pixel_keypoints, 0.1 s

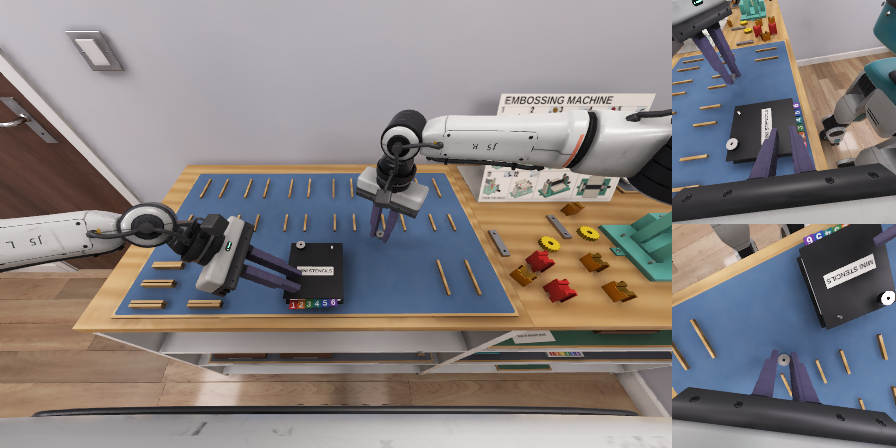R 109 25 554, 0 64 77, -85 -41 34, 21. L -89 117 469, 71 46 54, 0 77 -64, 20. Base. Head 0 50. Camera 1354, 0 -64 -77

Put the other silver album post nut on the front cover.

R544461492543517499531511488 L403550501456596501458569501 E501500
